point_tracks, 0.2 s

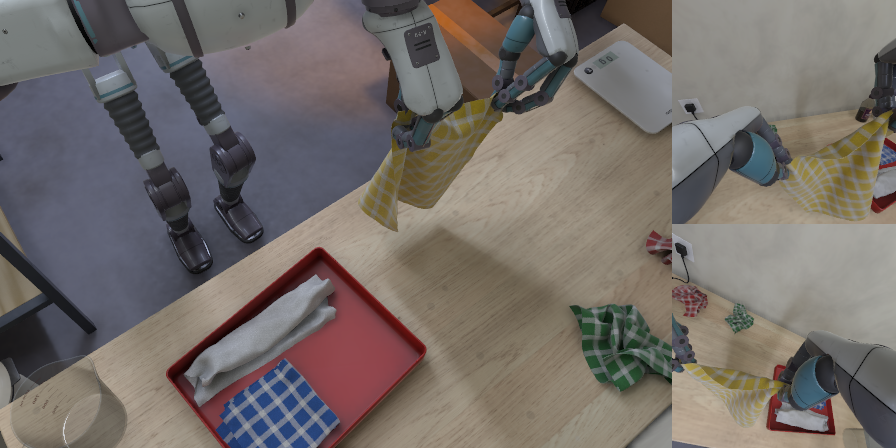R 95 -131 748, -8 34 94, 43 86 -28, 0, tips 19 51 153, 30 62 155, 5 64 154. L 247 -185 861, -41 70 58, -60 -69 40, 0, tips 15 -50 153, 30 -59 154, 5 -65 154. Base. Camera 1790, 0 -50 -87
0: (431.4, 64.8, 0.635)
1: (405.5, 114.3, 0.750)
2: (412.7, 127.0, 0.745)
3: (0.019, 0.051, 0.153)
4: (0.030, 0.062, 0.155)
5: (0.005, 0.064, 0.154)
10: (553.5, 24.6, 0.792)
11: (497.5, 93.8, 0.865)
12: (507.3, 101.9, 0.857)
13: (0.015, -0.050, 0.153)
14: (0.030, -0.059, 0.154)
15: (0.005, -0.065, 0.154)
base: (0.000, 0.000, 0.000)

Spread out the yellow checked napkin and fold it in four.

0: (415.3, 58.0, 0.659)
1: (393.5, 111.4, 0.772)
2: (401.8, 122.7, 0.766)
3: (0.026, 0.085, 0.137)
4: (0.028, 0.038, 0.143)
5: (0.007, 0.052, 0.148)
10: (544.1, 9.4, 0.786)
11: (493.9, 78.2, 0.872)
12: (503.0, 86.5, 0.864)
13: (0.025, -0.086, 0.137)
14: (0.029, -0.038, 0.143)
15: (0.007, -0.052, 0.148)
